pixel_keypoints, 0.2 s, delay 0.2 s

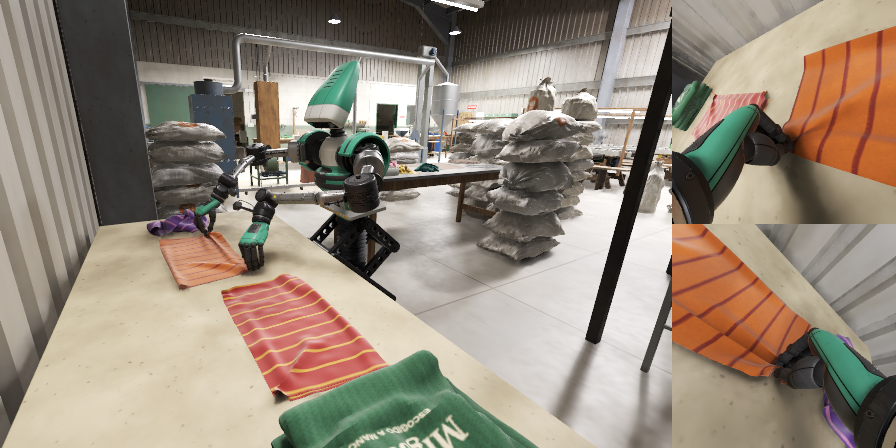R -519 33 1329, -2 96 29, -80 16 -58, 0, tips 17 42 125, 22 54 126, 4 47 126, -12 47 122, -28 49 109. L -272 131 1042, -2 97 26, 25 -25 93, 0, tips 12 -48 122, 21 -43 123, 2 -52 127, -13 -47 122, -28 -49 109. Base. Camera 1268, 1 -96 -29

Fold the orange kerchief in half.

R367463495t504539478i497477489m501489493r500500500l500500500 L411500494414553494411557494t508469482i497516490m504516491r500500500l500500500 B500500500
